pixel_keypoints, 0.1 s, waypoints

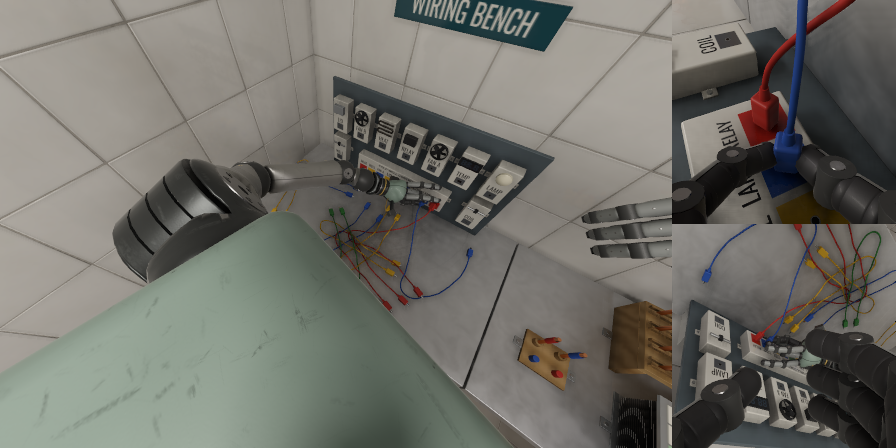R 392 12 317, -25 17 95, -96 7 -26, 27, tips 0 -23 145, 23 21 146, 0 21 146, -23 21 146. L 303 -82 802, 93 27 27, -33 22 92, 8, tips 0 16 143, 23 -78 145, 0 -10 146, -23 -78 145. Base. Camera 1572, 0 -54 -84

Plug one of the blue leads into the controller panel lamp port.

R906485501783509499764513503t500500500i500500500m500500500r500500500 L554449498579467503587462491t500501500i500501501m500500500r500501500 B500500500
